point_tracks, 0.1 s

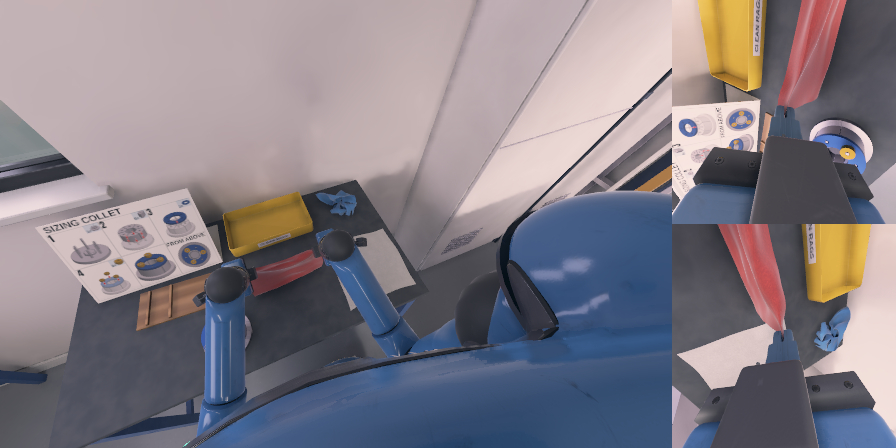R -39 77 775, -20 12 97, -33 -94 5, 2. L -272 152 720, -20 12 97, 32 95 -5, 2. Base. Camera 848, 0 -58 -81
0: (329.3, 246.1, 0.659)
1: (323.9, 250.4, 0.775)
2: (321.6, 243.8, 0.776)
10: (235.3, 278.7, 0.603)
11: (244.7, 277.9, 0.719)
12: (242.4, 270.7, 0.720)
base: (0.000, 0.000, 0.000)

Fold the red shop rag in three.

0: (330.4, 251.3, 0.662)
1: (325.7, 256.8, 0.777)
2: (323.4, 250.4, 0.780)
10: (236.9, 284.0, 0.606)
11: (246.8, 284.2, 0.721)
12: (244.8, 277.8, 0.723)
